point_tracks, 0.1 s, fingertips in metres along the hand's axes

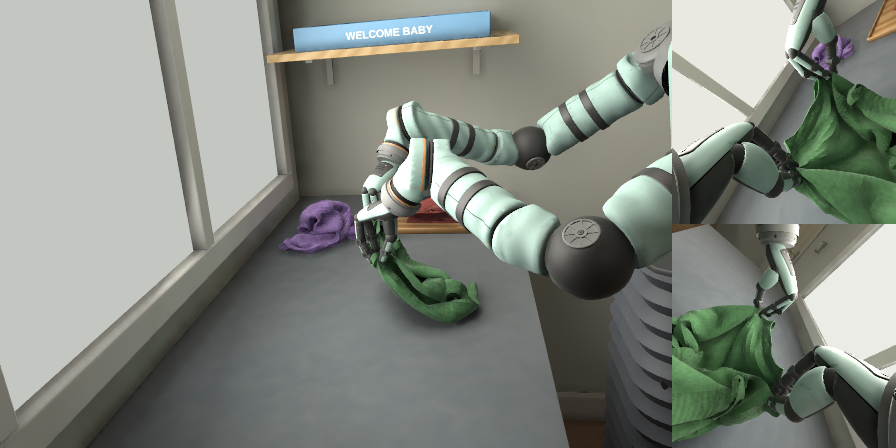R 82 -3 1144, 3 96 28, -74 20 -64, 0, tips 12 27 104, 17 36 103, 6 38 104. L 65 53 1001, 1 93 38, 81 22 -55, 0, tips 13 -26 104, 18 -38 104, 5 -39 105. Base. Camera 1290, -9 -94 -32
0: (377.4, 159.0, 1.111)
1: (381.5, 220.3, 1.150)
2: (374.2, 222.4, 1.138)
3 thumb: (0.012, 0.027, 0.104)
4 index: (0.017, 0.036, 0.103)
5 middle: (0.006, 0.038, 0.104)
10: (375.0, 186.3, 0.955)
11: (378.9, 256.2, 0.995)
12: (368.7, 253.2, 1.006)
13 thumb: (0.013, -0.026, 0.104)
14 index: (0.018, -0.038, 0.104)
15 middle: (0.005, -0.039, 0.105)
base: (0.000, 0.000, 0.000)

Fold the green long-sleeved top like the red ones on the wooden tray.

0: (385.6, 145.1, 1.101)
1: (388.7, 207.7, 1.138)
2: (381.3, 209.5, 1.126)
3 thumb: (0.015, 0.047, 0.097)
4 index: (0.016, 0.025, 0.097)
5 middle: (0.004, 0.033, 0.101)
10: (383.2, 171.6, 0.943)
11: (385.2, 242.7, 0.984)
12: (374.9, 239.6, 0.995)
13 thumb: (0.015, -0.048, 0.096)
14 index: (0.015, -0.026, 0.098)
15 middle: (0.004, -0.031, 0.101)
